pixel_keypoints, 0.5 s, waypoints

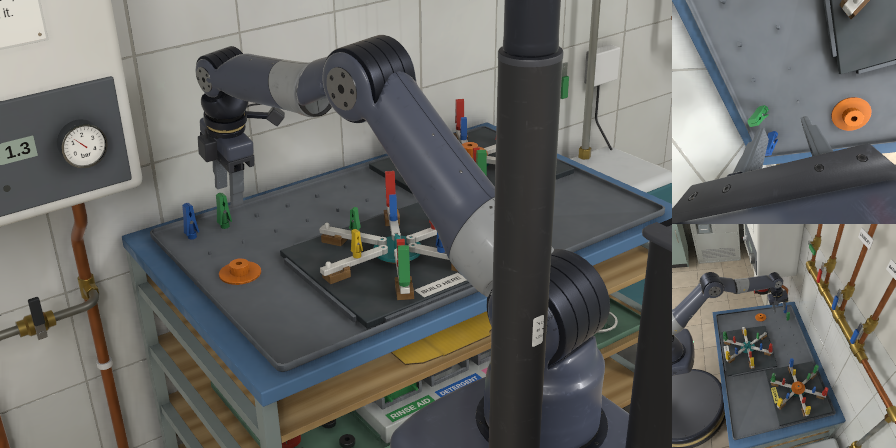R -184 -58 1550, -3 80 60, 52 52 -67, 50. Base. Camera 772, -6 -88 -47

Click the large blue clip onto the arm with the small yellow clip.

R349366505345438505361470506 B500500500
